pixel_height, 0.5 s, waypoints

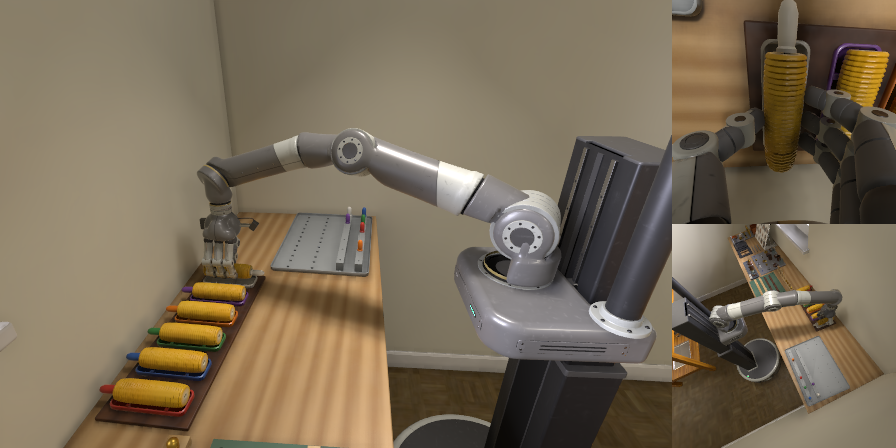R -320 596 946, -1 100 -5, -11 -5 -99, 38, tips 0 -33 176, 30 29 178, 0 29 178, -30 29 178. Base. Camera 660, 0 43 90, 100 -1 0

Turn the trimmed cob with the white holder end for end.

R225253109500517500485t500509497i500496498m500495499r500495499 B500500500
